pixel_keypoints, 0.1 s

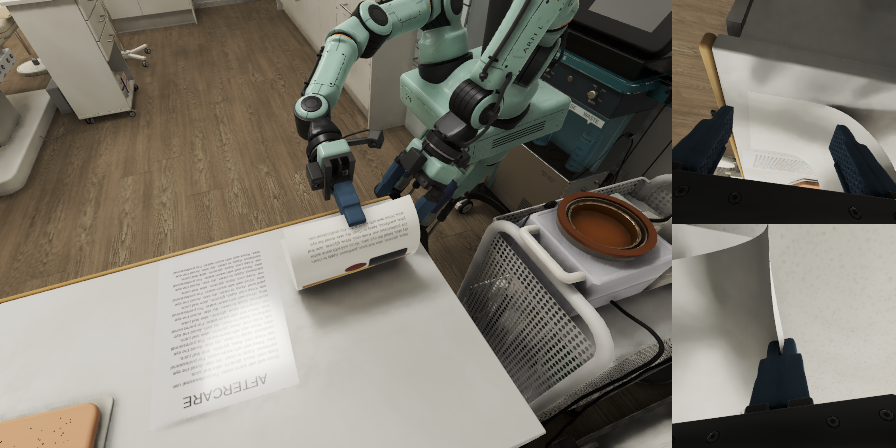R 29 -7 532, 32 84 -44, 5 -48 -88, 2. L 116 -36 666, -50 72 48, 34 68 -65, 94. Camera 1308, -3 -67 -74

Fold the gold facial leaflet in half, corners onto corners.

R494404500517495496518487504 L596400512569502509542445506
